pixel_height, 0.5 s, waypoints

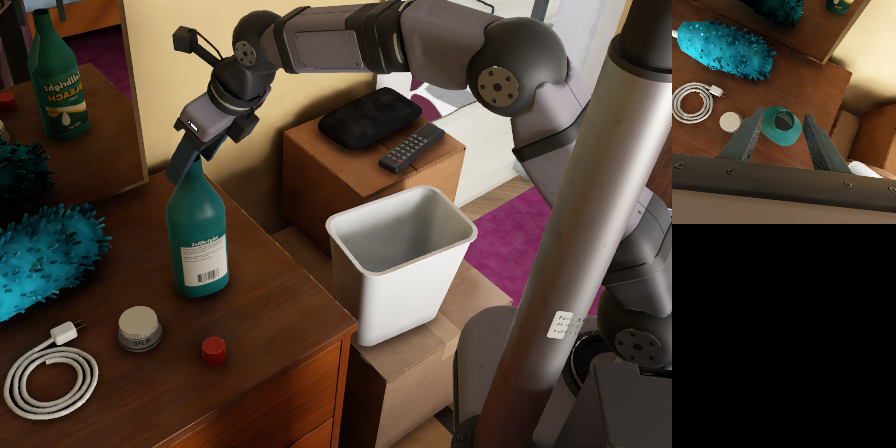R -168 667 838, -40 88 26, 54 0 84, 59. Camera 920, 4 68 73, 100 -6 0

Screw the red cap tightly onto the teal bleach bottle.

R190162252500500500460
